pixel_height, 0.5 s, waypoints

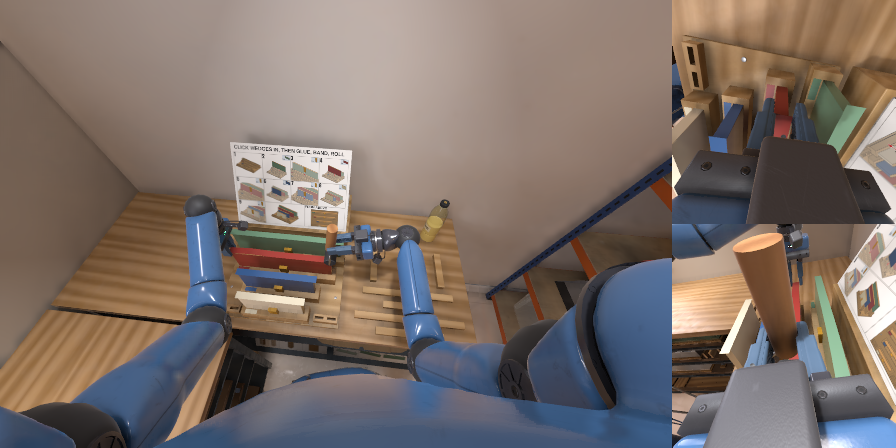R -14 656 393, -98 20 0, 0 -1 100, 30. L -368 749 433, 0 100 0, 11 0 99, 23. Base. Camera 894, 0 81 58, 100 0 0

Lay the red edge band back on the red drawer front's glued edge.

R329241258500500499470 L228248145500500500498 B500500500
